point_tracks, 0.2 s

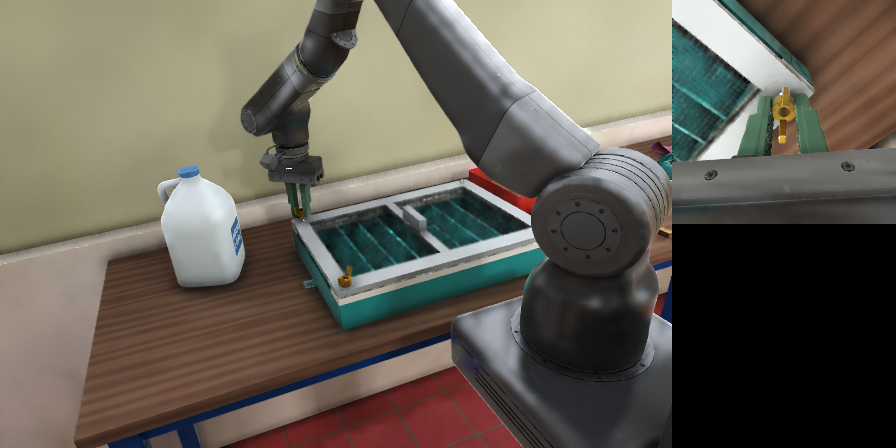R -78 -31 1033, 9 89 45, -92 -10 38, 18. Base. Camera 533, -9 -89 -45
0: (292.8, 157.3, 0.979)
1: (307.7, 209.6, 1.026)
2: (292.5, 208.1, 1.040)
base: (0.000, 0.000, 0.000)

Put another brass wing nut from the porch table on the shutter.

0: (293.2, 159.4, 0.981)
1: (304.4, 211.1, 1.031)
2: (296.4, 210.3, 1.039)
